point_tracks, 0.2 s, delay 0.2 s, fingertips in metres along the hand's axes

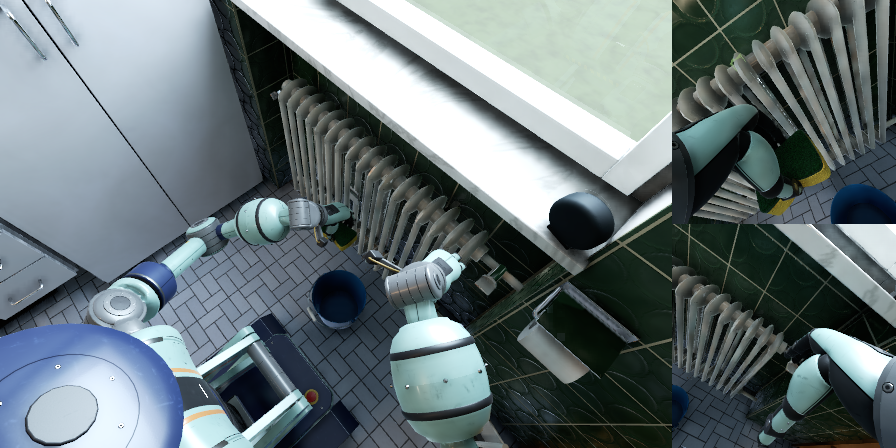R 180 114 736, 0 48 88, 75 -58 31, 96, tips 15 -12 123, 21 106 124, 4 106 125, -13 107 122. L 15 20 1078, 8 49 87, -75 60 -27, 45, tips 15 -13 125, 21 -73 126, 4 -72 126, -13 -68 122. Camera 1554, 0 -48 -88
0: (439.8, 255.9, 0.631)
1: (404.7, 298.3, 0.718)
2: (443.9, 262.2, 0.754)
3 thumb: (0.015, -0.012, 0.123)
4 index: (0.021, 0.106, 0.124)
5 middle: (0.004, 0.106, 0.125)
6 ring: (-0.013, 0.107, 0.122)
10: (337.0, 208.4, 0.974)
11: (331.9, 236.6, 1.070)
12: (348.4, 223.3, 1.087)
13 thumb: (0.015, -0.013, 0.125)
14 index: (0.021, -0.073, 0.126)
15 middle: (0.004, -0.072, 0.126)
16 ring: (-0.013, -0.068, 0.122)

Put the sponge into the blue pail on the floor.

10: (337.1, 232.9, 1.047)
11: (334.4, 257.5, 1.140)
12: (346.3, 247.8, 1.155)
13 thumb: (0.015, -0.021, 0.124)
14 index: (0.021, -0.070, 0.126)
15 middle: (0.004, -0.070, 0.125)
16 ring: (-0.013, -0.066, 0.122)
